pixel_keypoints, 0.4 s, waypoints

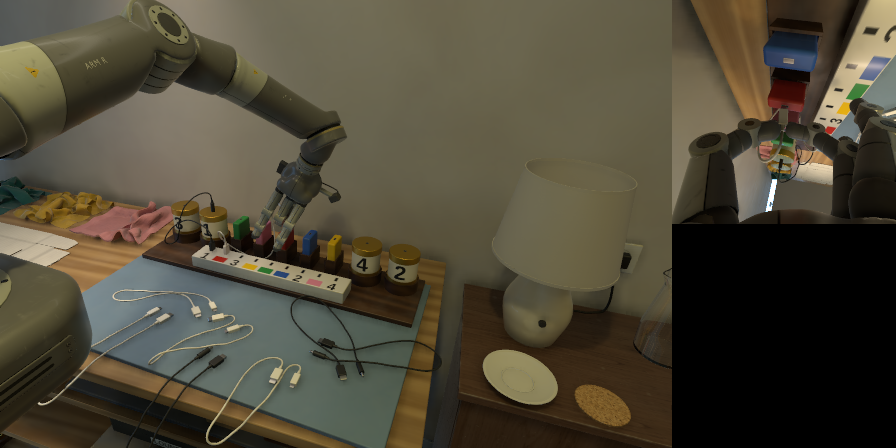R -134 -17 1081, -39 66 64, -34 54 -77, 5, tips 0 -17 159, 30 94 176, 0 12 161, -30 95 177. Base. Camera 627, 4 -89 -45

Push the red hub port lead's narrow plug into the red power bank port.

R462441501449488498447494504t500509495i500501500m500486492r500500500
